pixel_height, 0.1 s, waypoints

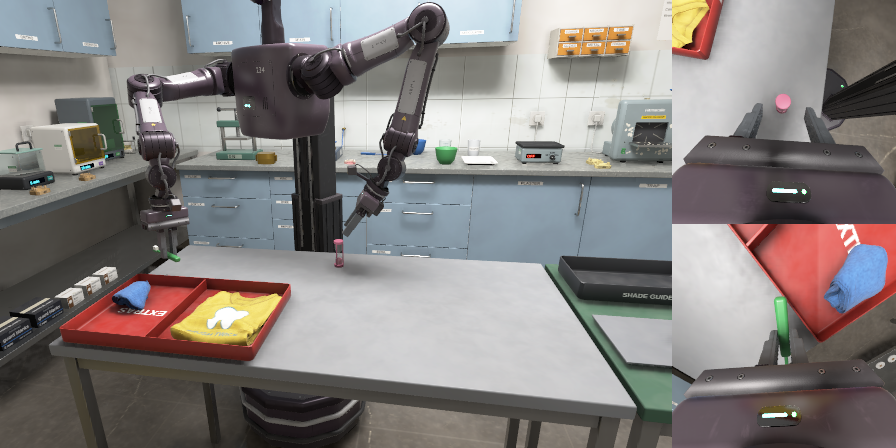R -461 423 1046, -2 100 -9, -70 -8 -71, 15. L 26 389 1126, -57 82 6, 10 0 100, 60. Base. Camera 509, -1 32 95, 100 2 0

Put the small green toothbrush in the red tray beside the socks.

R168257084498477502496 L347227120 B500500500
